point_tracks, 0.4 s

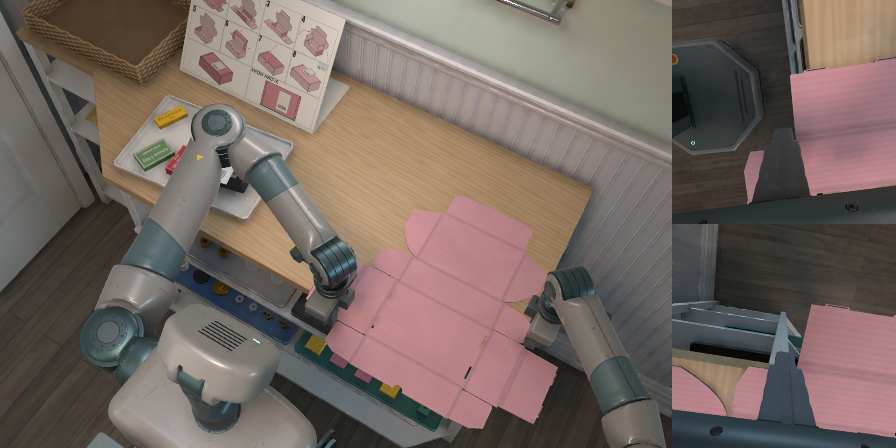R 411 248 1444, -2 52 86, -50 74 -46, 0. L -12 203 1460, -2 52 85, 50 -73 46, 0. Base. Camera 2224, 2 -52 -85
0: (546.1, 317.8, 1.341)
1: (531.4, 336.5, 1.449)
2: (527.9, 344.2, 1.439)
10: (330.3, 293.7, 1.357)
11: (331.7, 314.1, 1.465)
12: (326.9, 321.6, 1.455)
base: (0.000, 0.000, 0.000)

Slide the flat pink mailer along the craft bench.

0: (550.2, 319.4, 1.339)
1: (535.8, 337.9, 1.447)
2: (531.6, 345.3, 1.438)
10: (336.0, 281.4, 1.371)
11: (337.4, 302.6, 1.478)
12: (332.2, 309.6, 1.470)
